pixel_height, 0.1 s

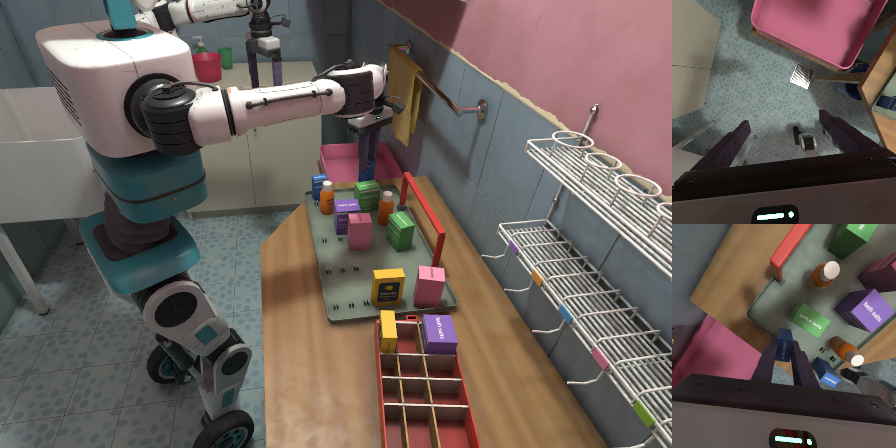R 102 575 1029, 0 100 0, -75 0 -66, 25. L -220 461 1314, 0 100 0, 65 0 -76, 128. Base. Camera 687, 1 61 79, 100 -2 0

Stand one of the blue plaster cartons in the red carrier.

R368153156499503500496 L265089226 B500500500
